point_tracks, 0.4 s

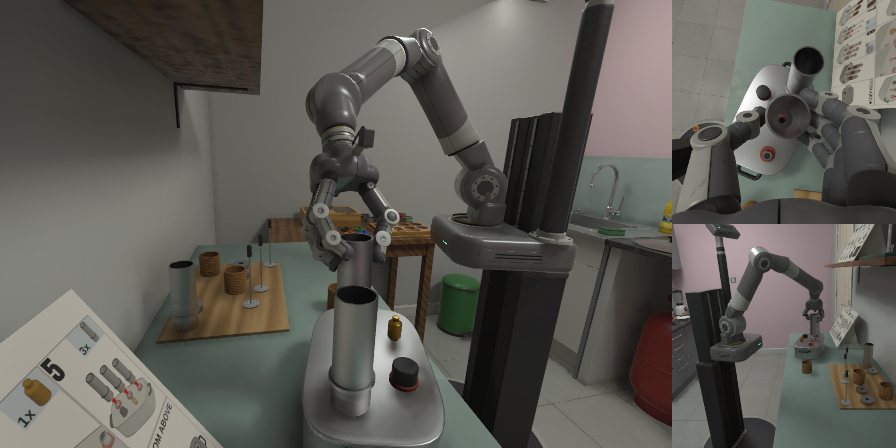R 30 40 467, 13 93 -34, -95 2 -32, 46, tips 0 -33 176, 30 27 177, 0 36 179, -30 28 178. Base. Camera 419, 4 -97 -24
0: (343.8, 178.9, 0.508)
1: (375.1, 248.6, 0.477)
2: (333.9, 250.4, 0.456)
3: (0.000, -0.033, 0.176)
4: (0.030, 0.027, 0.177)
5: (0.000, 0.036, 0.179)
6: (-0.030, 0.028, 0.178)
base: (0.000, 0.000, 0.000)

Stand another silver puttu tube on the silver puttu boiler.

0: (345.6, 186.9, 0.509)
1: (370.6, 258.0, 0.478)
2: (339.0, 259.2, 0.462)
3: (0.000, -0.023, 0.174)
4: (0.030, 0.026, 0.177)
5: (0.000, 0.023, 0.176)
6: (-0.030, 0.026, 0.177)
